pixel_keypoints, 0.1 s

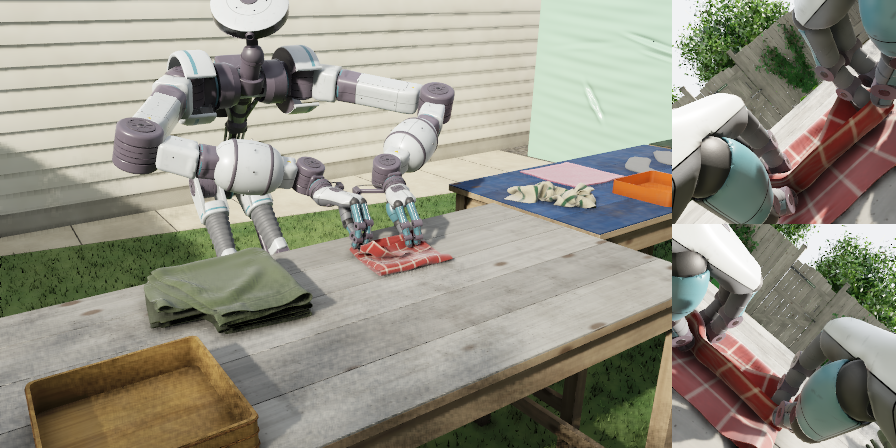R 58 45 1516, 25 95 -17, 55 -28 -79, 0, tips 23 59 152, 30 75 154, 6 58 152. L 192 43 1560, 24 96 -17, -14 21 97, 0, tips 23 -50 151, 29 -70 154, 6 -70 153. Base. Camera 1383, -2 -94 -33

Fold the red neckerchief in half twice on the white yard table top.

R507457502517526503522523503t502524487i499483494m500495497 L556457505568523506570521506t502477490i500517493m500507496 B500500500
